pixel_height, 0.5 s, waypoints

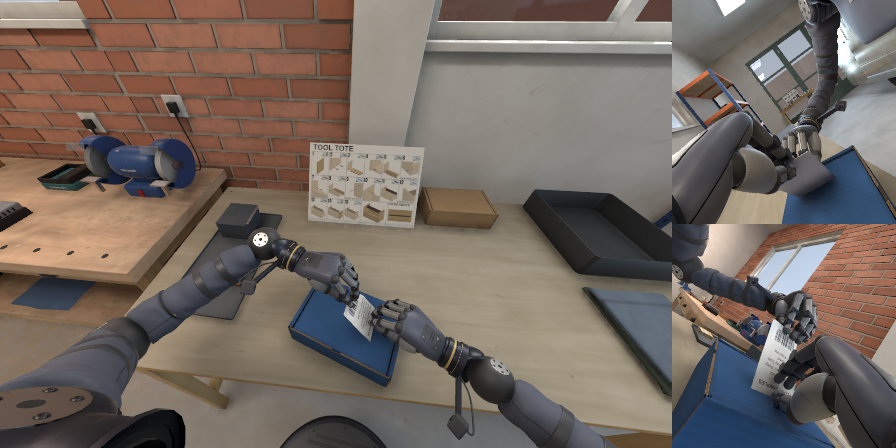R 96 524 219, -65 61 45, -50 -79 35, 7, tips 15 38 123, 21 60 125, 4 60 125, -13 60 121, -27 63 109. L 28 449 240, 60 75 -26, -70 66 27, 0, tips 15 -40 125, 20 -50 126, 4 -50 126, -13 -47 122, -27 -49 109. Base. Head 11 43. Camera 616, 0 68 73, 100 0 0

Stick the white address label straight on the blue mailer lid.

R377324093500500500518t500482504i500500500m500500500r500501500l500500500 L347298167500504498501t502479491i499513495m501507496r500500500l500500500
